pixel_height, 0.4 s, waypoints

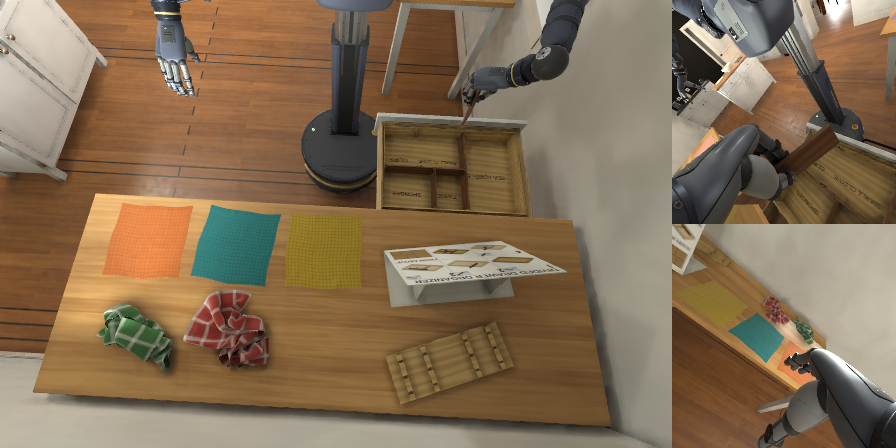R -395 705 664, 0 100 0, -4 0 -100, 96, tips 15 -12 123, 21 106 124, 4 106 125, -13 107 122, -28 104 102. L 427 757 644, 1 100 0, 85 -1 -53, 1, tips 15 -37 124, 22 -53 125, 4 -52 125, -13 -51 121, -27 -50 109. Base. Camera 1202, 1 95 30, 100 -1 0

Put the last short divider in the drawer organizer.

R192075497500500500500t500500500 L442114310499467497499t499486495i499509496m500502499r500502499l500500500 B500500500
